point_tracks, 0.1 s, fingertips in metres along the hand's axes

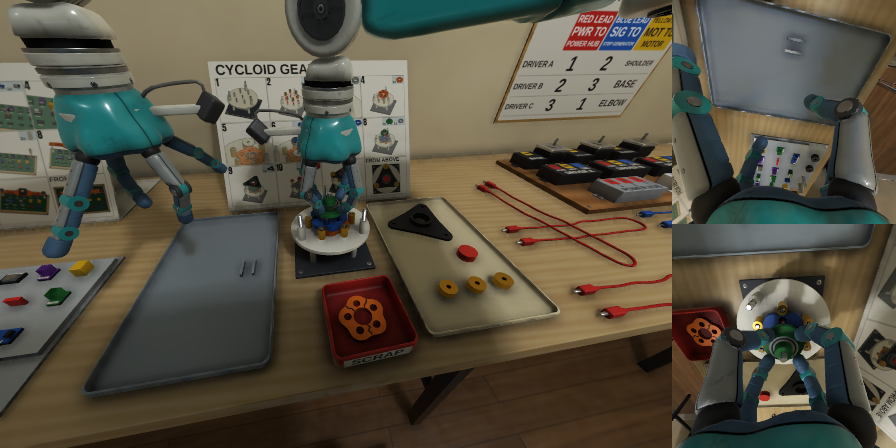R -10 -36 350, 0 78 62, 62 -48 62, 33, tips 0 -23 122, 25 0 123, 0 24 122, -24 0 123. L -215 -22 279, -1 79 62, 91 26 -33, 62, tips 0 37 123, 96 0 108, 0 -38 123, -95 0 110. Base. Head -10 38. Camera 286, 0 -79 -62
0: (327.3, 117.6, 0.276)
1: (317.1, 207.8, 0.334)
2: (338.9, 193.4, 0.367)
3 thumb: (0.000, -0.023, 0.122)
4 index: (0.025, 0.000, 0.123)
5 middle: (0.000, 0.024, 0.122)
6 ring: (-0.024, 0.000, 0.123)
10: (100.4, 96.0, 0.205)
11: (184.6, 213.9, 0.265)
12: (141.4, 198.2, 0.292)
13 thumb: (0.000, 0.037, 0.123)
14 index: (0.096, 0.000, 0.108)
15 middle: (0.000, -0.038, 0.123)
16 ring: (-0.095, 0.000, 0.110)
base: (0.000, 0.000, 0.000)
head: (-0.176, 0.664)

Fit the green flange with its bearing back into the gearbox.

0: (328.4, 120.9, 0.279)
1: (321.4, 207.4, 0.342)
2: (337.0, 197.1, 0.365)
3 thumb: (0.000, -0.012, 0.118)
4 index: (0.007, 0.000, 0.115)
5 middle: (0.000, 0.007, 0.115)
6 ring: (-0.007, 0.000, 0.115)
10: (100.4, 96.0, 0.205)
11: (184.5, 213.9, 0.265)
12: (141.4, 198.2, 0.292)
16 ring: (-0.097, 0.000, 0.108)
